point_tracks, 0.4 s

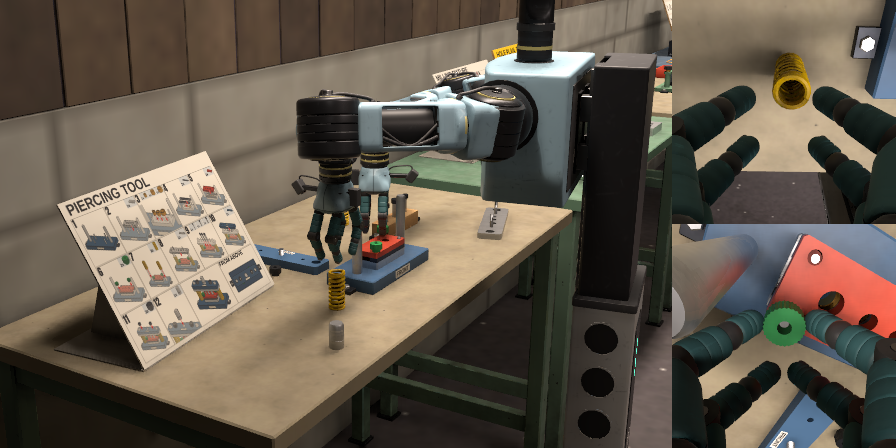R 81 5 1915, 1 95 30, -9 30 -95, 23, tips 19 -19 131, 19 20 131, -19 10 129, -19 -10 129. L 1 49 1662, 2 95 30, 52 -26 81, 33, tips 19 25 131, 19 -25 131, -19 -25 131, -19 25 131. Base. Camera 665, -1 -95 -30
0: (373.5, 170.5, 1.880)
1: (373.9, 222.4, 1.936)
2: (372.8, 228.5, 1.895)
3: (0.019, -0.019, 0.131)
4: (0.019, 0.020, 0.131)
5: (-0.019, 0.010, 0.129)
6: (-0.019, -0.010, 0.129)
10: (334.7, 186.5, 1.626)
11: (343.3, 245.3, 1.684)
12: (328.1, 253.5, 1.641)
13: (0.019, 0.025, 0.131)
14: (0.019, -0.025, 0.131)
15: (-0.019, -0.025, 0.131)
16: (-0.019, 0.025, 0.131)
base: (0.000, 0.000, 0.000)

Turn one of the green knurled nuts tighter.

0: (375.9, 172.1, 1.866)
1: (368.3, 224.9, 1.918)
2: (383.5, 229.7, 1.885)
3: (0.019, -0.021, 0.131)
4: (0.019, 0.022, 0.131)
5: (-0.019, 0.019, 0.130)
6: (-0.019, -0.019, 0.130)
10: (334.7, 186.4, 1.627)
11: (343.3, 245.3, 1.684)
12: (328.1, 253.5, 1.641)
13: (0.018, 0.025, 0.131)
15: (-0.019, -0.024, 0.131)
